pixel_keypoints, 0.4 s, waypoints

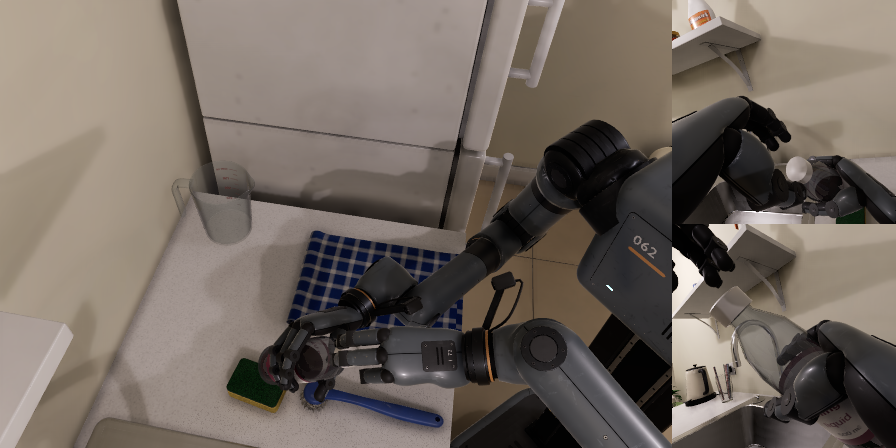R -43 233 872, -27 92 -30, -81 -38 -44, 35, tips 17 21 126, 27 84 126, 6 60 124, -15 74 120. L 39 163 778, -56 24 79, 83 11 55, 52, tips 17 -13 123, 27 -81 125, 6 -81 124, -13 -40 67. Camera 1021, 0 -63 -78

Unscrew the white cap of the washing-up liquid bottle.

R491620499481743496458732503t501519497i501491501m500496499r500500500 L574686534535696528494696533t500500500i500500500m500501500r500500500
